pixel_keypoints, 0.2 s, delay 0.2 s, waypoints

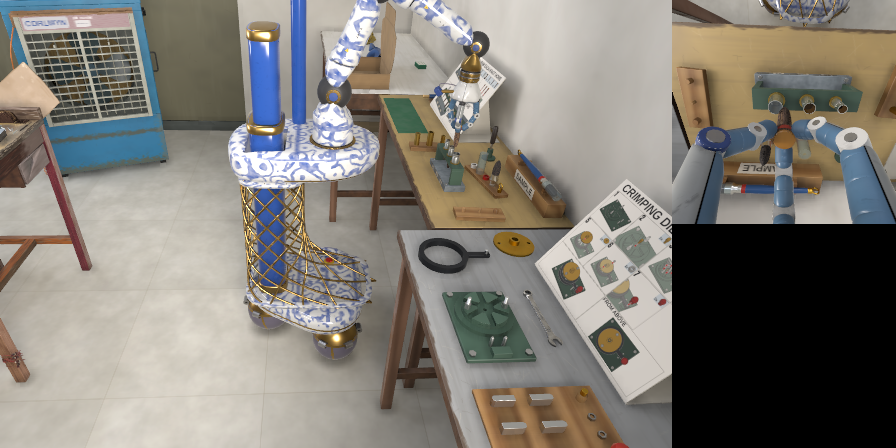R 395 -311 1471, -4 82 57, 41 -51 76, 16, tips 0 -16 145, 15 9 145, -13 7 145. Base. Camera 1572, 4 -82 -57

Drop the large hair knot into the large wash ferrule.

R632303493623360497624357490t500506497i491495496m509496495 B500500500
